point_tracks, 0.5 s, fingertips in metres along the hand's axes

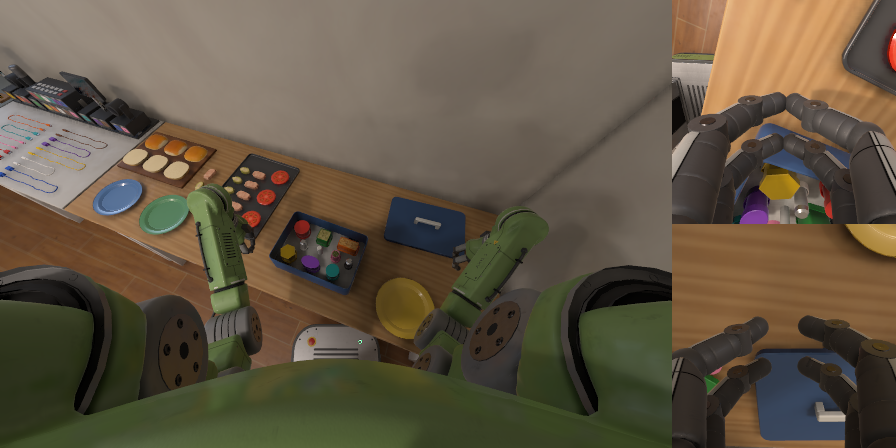R 419 130 728, 0 49 87, -96 -24 13, 22, tips 18 -19 147, 18 19 147, -18 19 146, -18 -19 146. L -303 73 761, 1 49 87, -2 -87 49, 0, tips 18 8 146, 18 -5 146, -18 -7 146, -18 7 146. Base. Head 0 60. Camera 820, 0 -50 -87
0: (485.5, 248.5, 0.623)
1: (470.6, 264.7, 0.725)
2: (457.2, 261.3, 0.731)
3 thumb: (0.018, -0.019, 0.147)
4 index: (0.018, 0.019, 0.147)
5 middle: (-0.018, 0.019, 0.146)
6 ring: (-0.018, -0.019, 0.146)
10: (231.4, 227.6, 0.656)
11: (246.3, 241.7, 0.766)
12: (245.2, 247.1, 0.756)
13 thumb: (0.018, 0.008, 0.146)
14 index: (0.018, -0.005, 0.146)
15 middle: (-0.018, -0.007, 0.146)
16 ring: (-0.018, 0.007, 0.146)
base: (0.000, 0.000, 0.000)
head: (0.001, 1.052)

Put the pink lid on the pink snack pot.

0: (484.8, 248.2, 0.623)
1: (470.0, 264.5, 0.725)
2: (456.7, 261.1, 0.730)
3 thumb: (0.018, -0.019, 0.146)
10: (230.8, 227.6, 0.658)
11: (245.9, 241.8, 0.767)
12: (244.8, 247.1, 0.757)
13 thumb: (0.018, 0.005, 0.144)
14 index: (0.018, -0.002, 0.144)
15 middle: (-0.018, -0.003, 0.144)
16 ring: (-0.018, 0.003, 0.144)
base: (0.000, -0.007, 0.014)
